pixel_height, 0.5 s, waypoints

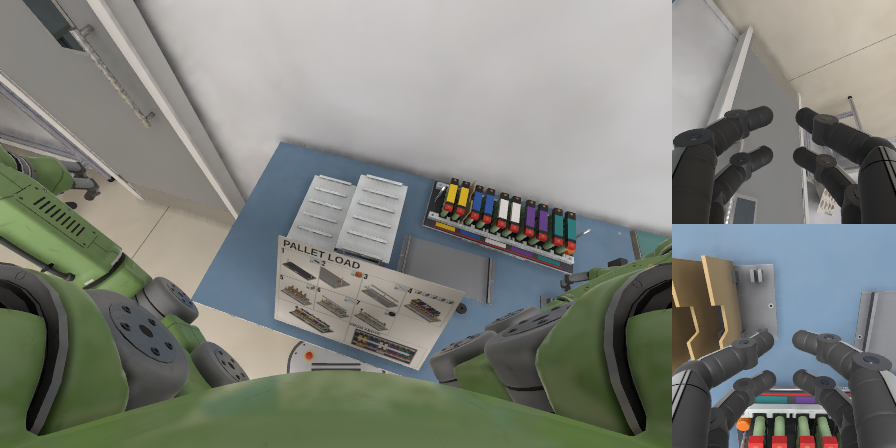R 596 677 156, -1 100 1, -95 -1 32, 14, tips 18 -15 146, 18 15 147, -18 15 147, -18 -15 147. L -519 441 303, -32 87 38, -76 0 -65, 17, tips 18 16 146, 18 -17 147, -18 -17 146, -18 16 146. Base. Head 0 62. Camera 824, 0 88 47, 100 0 0

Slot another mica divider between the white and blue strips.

R599331119500498499499t500500501i500500499m500499499r500501499 L072192383500500500501t500500500i500500500m500500500r500500500 B500500500 E501500
